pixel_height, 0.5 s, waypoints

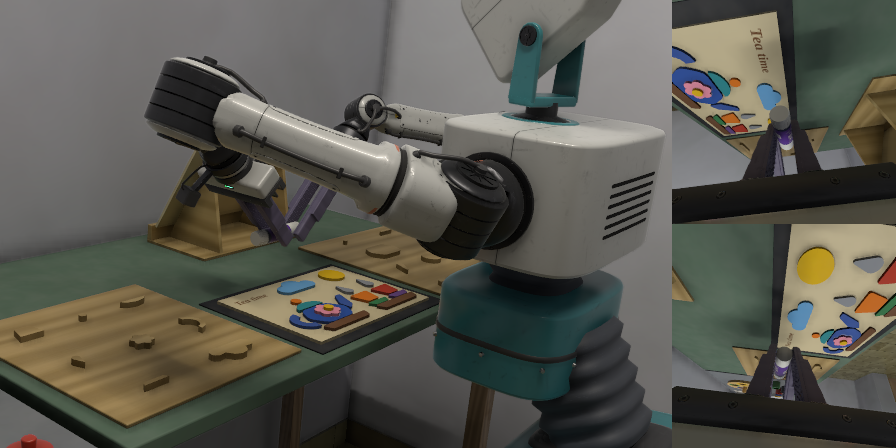R -38 366 1347, -42 74 -53, 79 0 -62, 24. L -63 367 1315, 41 73 54, -79 0 61, 23. Camera 469, 2 25 97, 100 -9 0

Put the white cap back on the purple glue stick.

R299227104499499501476 L282232102501500499477
